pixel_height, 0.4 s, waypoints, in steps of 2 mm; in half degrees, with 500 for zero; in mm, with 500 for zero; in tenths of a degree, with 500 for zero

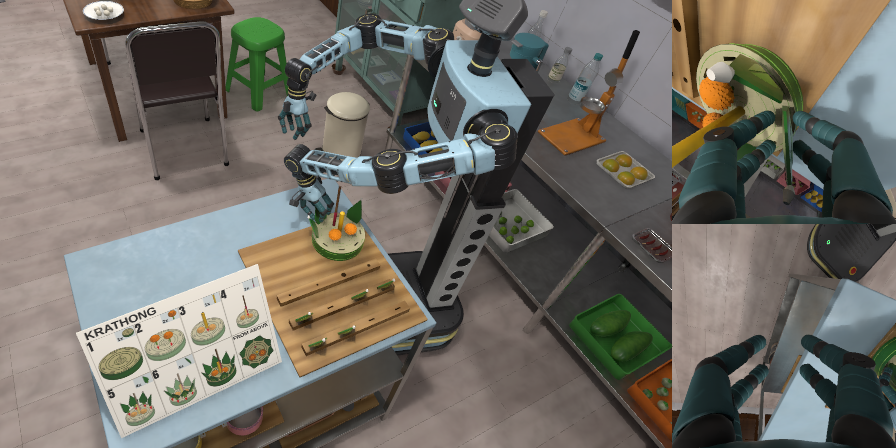R -25 1124 1397, -1 98 -17, 73 -11 -68, 36, tips 19 -26 131, 19 26 131, -19 26 131, -19 -26 131. L 80 1197 1084, 37 92 -12, -73 37 58, 18, tips 19 17 131, 19 -17 131, -19 -17 131, -19 17 131. Base. Camera 2076, 8 75 66, 99 -11 0

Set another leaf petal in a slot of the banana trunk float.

R293130476500500500501t500500499i500501500m500500500r500501500 L312195477501475511501t500501500i500500500r500501500 B500500500
